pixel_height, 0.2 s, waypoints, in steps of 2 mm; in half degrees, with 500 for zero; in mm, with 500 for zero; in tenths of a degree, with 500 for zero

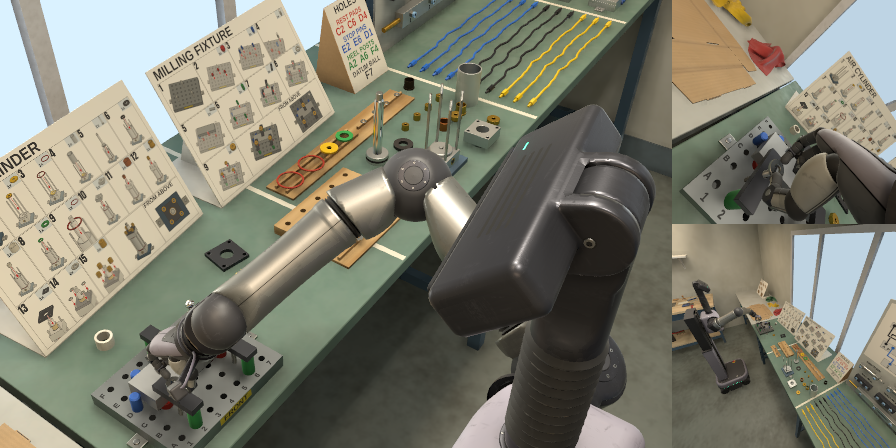R -234 880 691, -1 100 0, -82 0 57, 8, tips 15 24 91, 15 52 92, 5 38 54, -9 36 48. Base. Camera 1819, 0 65 76, 100 1 0

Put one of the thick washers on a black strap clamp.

R174381469500500500492t500504498i501496498m500500501r500500500 B500500500
